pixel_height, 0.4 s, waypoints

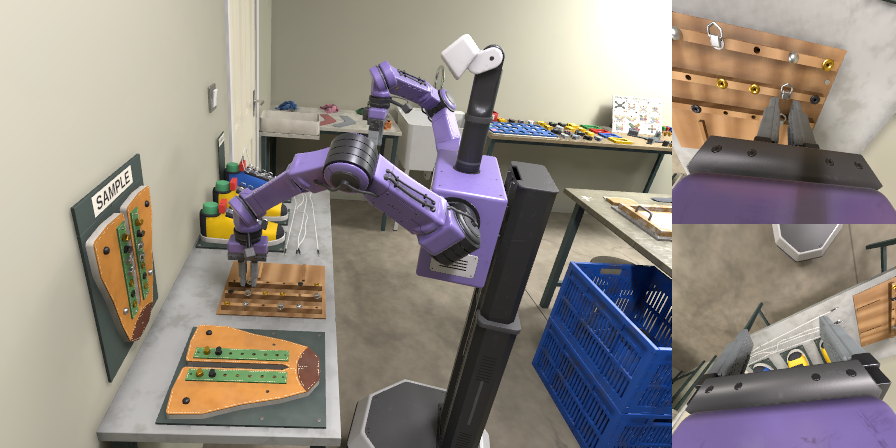R 154 389 1341, 0 100 0, -25 0 -97, 94. L -176 658 943, 0 100 0, -100 0 -3, 17. Base. Camera 707, 4 45 89, 100 -8 0

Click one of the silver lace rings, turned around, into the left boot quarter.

R374144318 L248284031500499500500
